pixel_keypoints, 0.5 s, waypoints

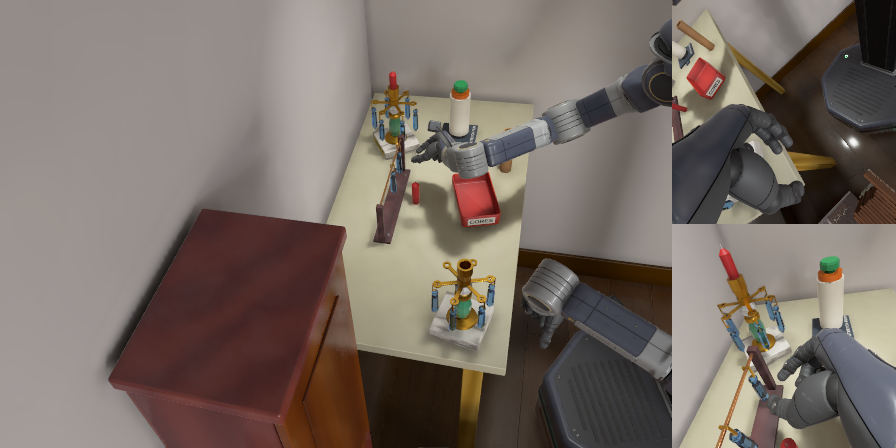R 209 -176 1620, -61 26 75, 42 -70 58, 9, tips 15 30 125, 16 64 126, 6 43 74, -10 40 66, -22 39 59. L 401 205 1219, 3 81 59, -34 56 -75, 40, tips 15 -19 124, 23 -74 125, 6 -74 125, -10 -40 66, -21 -39 60. Base. Camera 1215, -11 -67 -73

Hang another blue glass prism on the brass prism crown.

R604372519568398520574386521t500500500i499500500m500500500r500500500l500500500 L718588500706677498709642502t500500500i500499500m500500500r500500500l500500500 B500500500
